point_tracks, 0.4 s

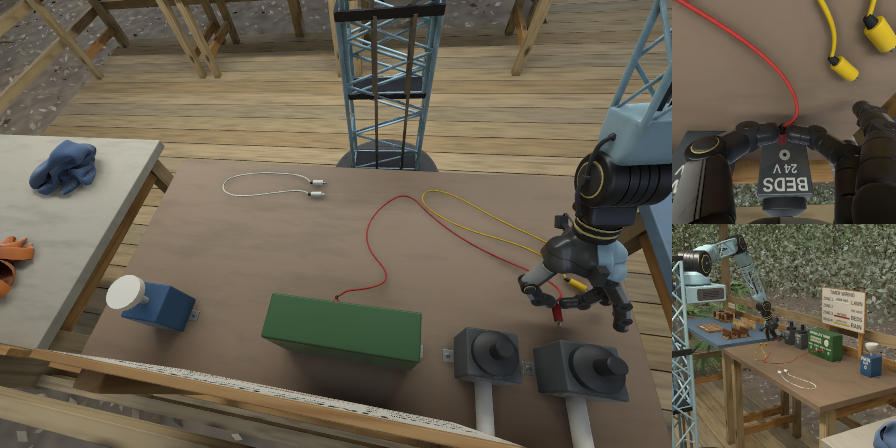R 436 159 599, 9 81 58, 97 5 -23, 6, tips 0 -18 159, 30 95 176, 0 12 161, -30 95 176. Camera 698, -13 -49 -86
0: (579.1, 258.3, 0.529)
1: (548.8, 302.7, 0.602)
2: (564.0, 304.2, 0.596)
3: (0.000, -0.018, 0.159)
4: (0.030, 0.095, 0.176)
5: (0.000, 0.012, 0.161)
6: (-0.030, 0.095, 0.176)

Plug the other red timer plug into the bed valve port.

0: (588.5, 271.5, 0.513)
1: (557.5, 315.5, 0.585)
2: (569.4, 316.7, 0.581)
3: (0.000, 0.001, 0.147)
5: (0.000, -0.014, 0.142)
6: (-0.030, 0.095, 0.177)
